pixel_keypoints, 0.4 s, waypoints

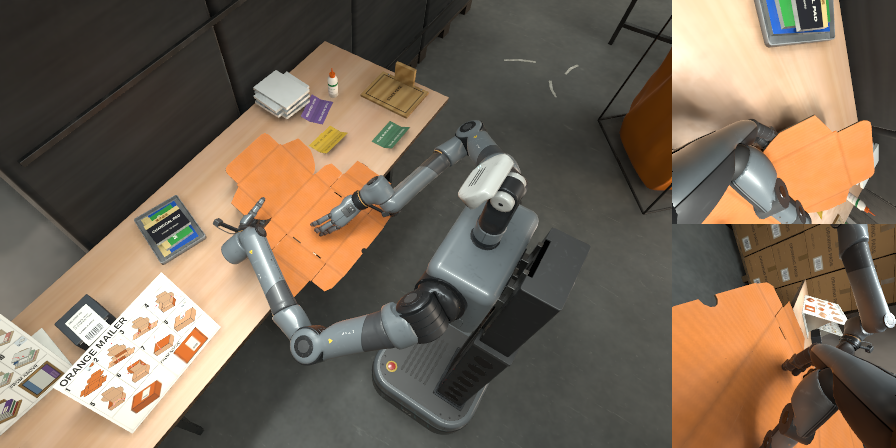R -17 -10 1541, -48 11 87, -65 62 -44, 96, tips 15 -15 121, 29 102 125, 6 107 125, -18 108 121. L -252 -52 1465, 41 -78 47, 34 -35 -87, 89, tips 17 6 124, 28 -99 124, 6 -100 125, -17 -101 120. Base. Camera 2237, -4 -51 -86

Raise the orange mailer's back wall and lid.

R511491509505481508483513509t503503501i501508497m500499500r500500500 L410519486439472489426481482t500500500i500500500m500500500r500503501 B500500500
